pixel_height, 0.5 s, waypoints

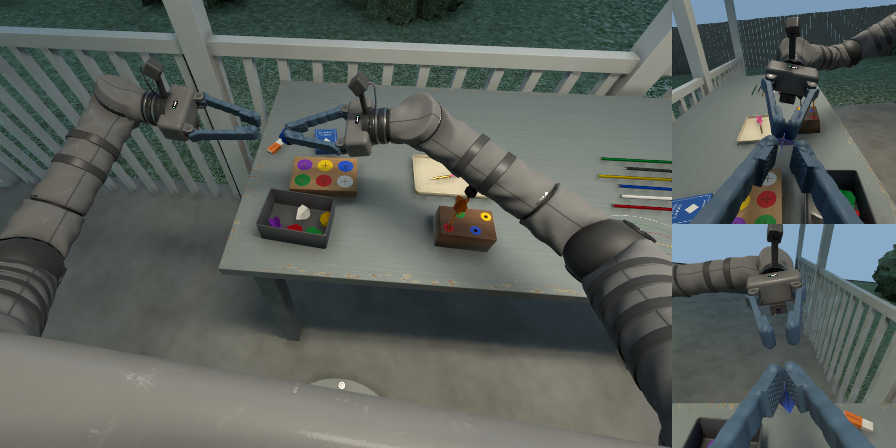R -88 397 492, -95 24 19, 13 -27 96, 0. L -166 386 499, 98 16 -7, -11 25 -96, 14. Camera 615, 0 83 56, 100 0 0

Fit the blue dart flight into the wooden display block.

R294120240499493517501 L258122226499501495500
